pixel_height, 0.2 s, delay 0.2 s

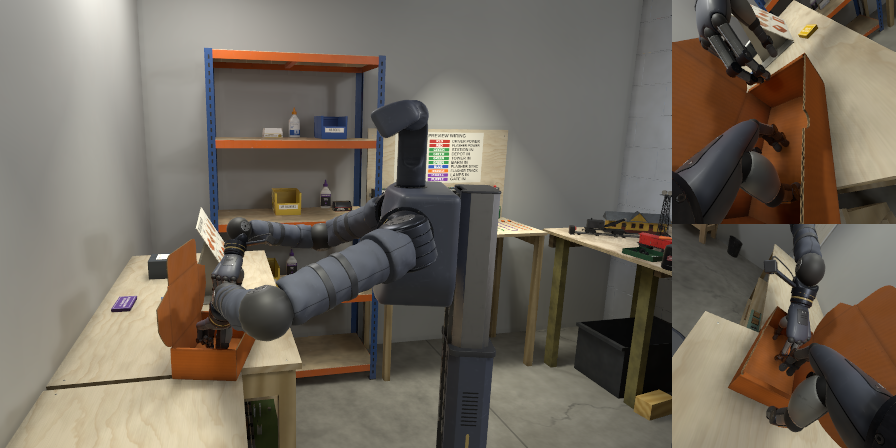R -284 502 1338, 0 100 -5, -13 -5 -99, 55, tips 15 12 124, 23 81 126, 6 82 125, -10 40 64, -22 40 57. L -294 588 1186, -9 100 -1, 45 3 -89, 56, tips 16 -11 124, 24 -82 126, 6 -82 126, -10 -40 67, -21 -39 60. Base. Camera 607, 0 20 98, 100 -1 0

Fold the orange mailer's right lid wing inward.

R233283139477546476501t500500500i500500500m500500500r500500502l500499502 L218361002503499500485t507491500i500500500r500500500l500500500 B500500500
